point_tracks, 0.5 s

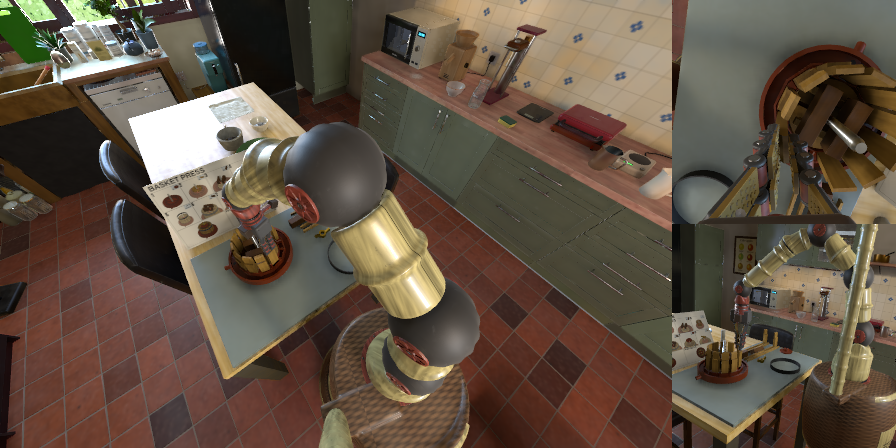R -243 79 819, 0 56 83, -80 -49 33, 9. Base. Camera 911, 0 -57 -82
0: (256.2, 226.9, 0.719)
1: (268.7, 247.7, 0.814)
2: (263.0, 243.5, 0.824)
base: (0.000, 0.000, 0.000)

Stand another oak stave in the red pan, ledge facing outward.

0: (258.3, 231.2, 0.739)
1: (269.4, 250.4, 0.835)
2: (265.5, 247.4, 0.842)
